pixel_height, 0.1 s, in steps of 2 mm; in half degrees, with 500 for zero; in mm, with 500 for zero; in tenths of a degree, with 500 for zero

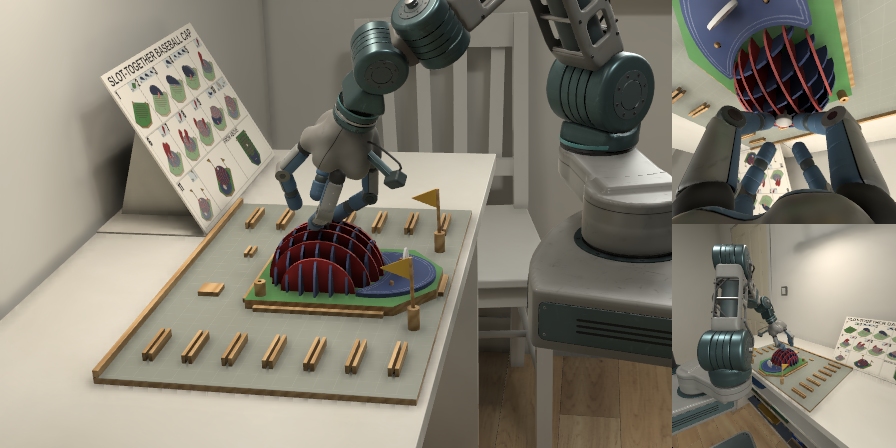R -52 542 1471, -35 87 35, -94 -34 -8, 41, tips 0 -30 157, 29 0 157, 0 29 157, -30 0 157. Base. Camera 1426, -2 36 93, 100 5 0

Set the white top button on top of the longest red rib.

R316203443500500500501t500501500i502500501m500500500r500500500
